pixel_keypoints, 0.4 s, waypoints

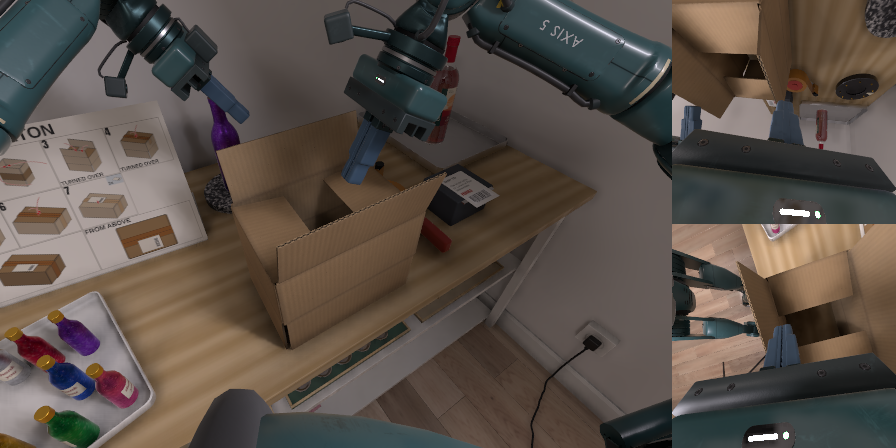R 23 -64 404, -40 79 47, -45 -61 65, 0. L -147 -169 500, 58 49 66, -26 -65 71, 0. Base. Head -15 44. Camera 1282, 0 -72 -69

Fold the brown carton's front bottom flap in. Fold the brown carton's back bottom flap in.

R564320384504481361494461375 L327234535400320527400330522 B500500500
